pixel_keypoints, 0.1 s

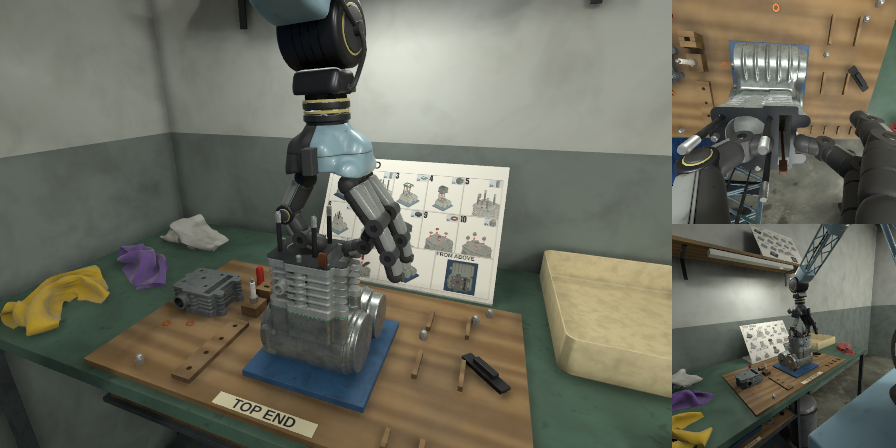R -2 38 535, 5 95 32, 92 8 -38, 23, tips 0 -24 157, 30 94 176, 0 22 161, -30 95 176. Base. Camera 442, -1 -94 -35

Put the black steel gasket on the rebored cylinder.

R493413499489537494506540505t500500498i500517491m500495495r500517491 B500500500
